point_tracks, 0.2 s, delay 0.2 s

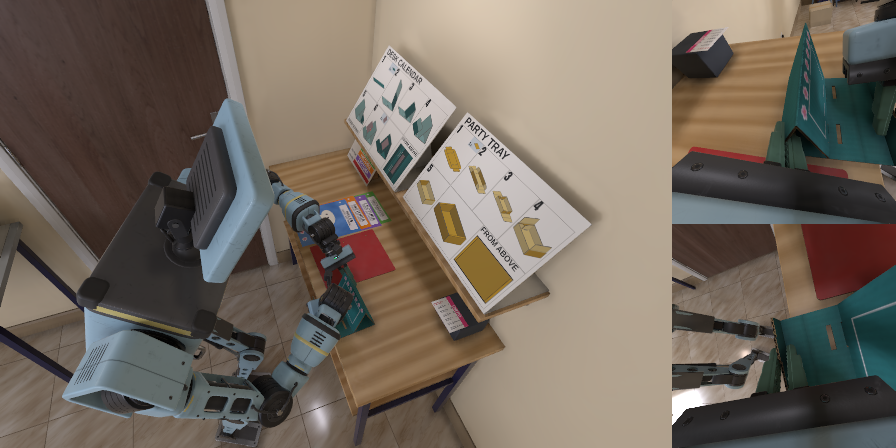R -57 285 1202, -29 36 89, 92 -16 36, 10. L 56 202 1234, 50 87 2, -87 50 4, 2. Base. Camera 1106, 0 -66 -75
0: (327.4, 303.3, 1.096)
1: (313.4, 310.3, 1.197)
2: (321.9, 308.0, 1.208)
10: (333.7, 251.9, 1.232)
11: (348.6, 284.0, 1.235)
12: (354.3, 280.8, 1.234)
base: (0.000, 0.000, 0.000)

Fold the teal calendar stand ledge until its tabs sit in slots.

0: (316.3, 309.0, 1.091)
1: (310.7, 313.7, 1.203)
2: (323.2, 308.4, 1.209)
10: (333.2, 252.4, 1.232)
11: (347.7, 284.8, 1.234)
12: (352.9, 282.0, 1.233)
